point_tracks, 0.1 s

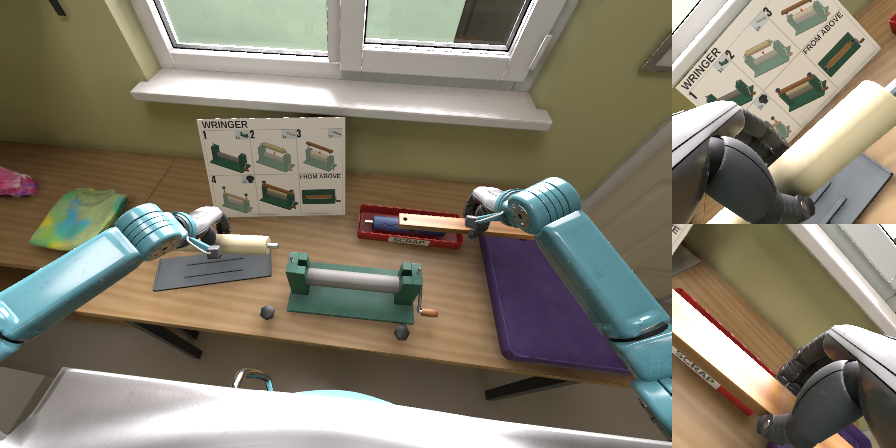R 302 2 650, 0 59 81, 11 -80 58, 26, tips 15 24 124, 21 65 125, 4 66 125. L -264 43 666, 1 58 81, -7 81 -58, 37, tips 15 -19 125, 22 -70 126, 4 -71 125. Base. Head 6 54. Camera 1495, 0 -59 -81
0: (493.5, 187.3, 0.552)
1: (471.8, 232.6, 0.636)
2: (468.4, 215.9, 0.663)
3: (0.015, 0.024, 0.124)
4: (0.021, 0.065, 0.125)
5: (0.004, 0.066, 0.125)
10: (200.0, 209.0, 0.569)
11: (216.2, 252.3, 0.650)
12: (223.6, 231.3, 0.683)
13: (0.015, -0.019, 0.125)
14: (0.022, -0.070, 0.126)
15: (0.004, -0.071, 0.125)
base: (0.000, 0.000, 0.000)
head: (0.105, 0.944)

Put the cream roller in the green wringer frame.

0: (493.9, 187.2, 0.552)
1: (471.5, 229.9, 0.640)
2: (469.2, 218.4, 0.658)
3: (0.016, 0.046, 0.118)
4: (0.020, 0.051, 0.121)
5: (0.004, 0.059, 0.122)
10: (218.7, 204.4, 0.543)
11: (233.8, 247.2, 0.628)
12: (239.6, 231.0, 0.653)
13: (0.017, -0.041, 0.120)
14: (0.021, -0.055, 0.121)
15: (0.004, -0.062, 0.123)
